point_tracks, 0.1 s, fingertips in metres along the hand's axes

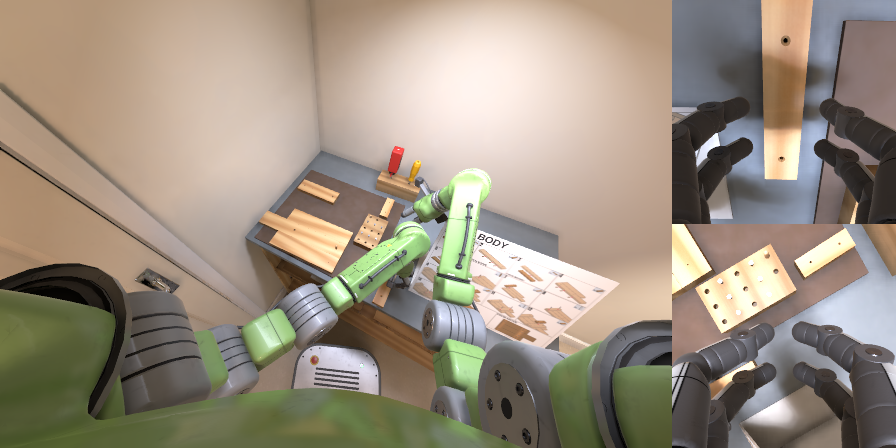R 249 -24 747, -21 23 95, 83 -46 30, 13, tips 18 -14 146, 18 14 146, -18 15 147, -18 -15 147. L 188 180 775, 0 55 83, -88 -40 26, 52, tips 19 34 147, 18 -34 147, -18 -34 146, -18 34 147. Base. Camera 808, 0 -55 -83
0: (432.2, 204.6, 0.633)
1: (406.1, 218.0, 0.742)
2: (413.3, 213.6, 0.752)
3 thumb: (0.018, -0.014, 0.146)
4 index: (0.018, 0.014, 0.146)
5 middle: (-0.018, 0.015, 0.147)
6 ring: (-0.018, -0.015, 0.147)
10: (397.6, 260.6, 0.675)
11: (379.7, 270.2, 0.785)
12: (399.4, 279.8, 0.766)
13 thumb: (0.019, 0.034, 0.147)
14 index: (0.018, -0.034, 0.147)
15 middle: (-0.018, -0.034, 0.146)
16 ring: (-0.018, 0.034, 0.147)
base: (0.000, 0.000, 0.000)

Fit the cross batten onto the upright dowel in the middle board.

10: (397.5, 260.9, 0.678)
11: (379.6, 270.5, 0.787)
12: (399.3, 280.0, 0.768)
base: (0.000, 0.000, -0.001)
